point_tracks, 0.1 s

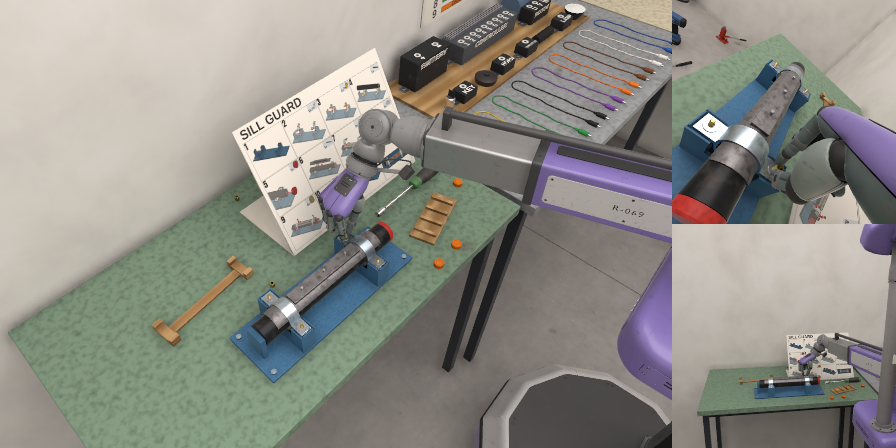R 20 16 1111, 2 66 75, -71 54 -46, 0, tips 14 39 123, 17 59 122, 6 35 81, -8 31 74, -17 31 64. Base. Camera 929, -2 -66 -75
0: (344.0, 189.7, 1.022)
1: (347.9, 228.0, 1.116)
2: (341.2, 233.2, 1.107)
3: (0.014, 0.039, 0.123)
4: (0.017, 0.059, 0.122)
5: (0.006, 0.035, 0.081)
6: (-0.008, 0.031, 0.074)
7: (-0.017, 0.031, 0.064)
base: (0.000, 0.000, 0.000)

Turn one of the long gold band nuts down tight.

0: (344.0, 189.6, 1.022)
1: (347.9, 227.9, 1.116)
2: (341.1, 233.2, 1.107)
3: (0.017, 0.040, 0.122)
4: (0.016, 0.062, 0.123)
5: (0.007, 0.035, 0.080)
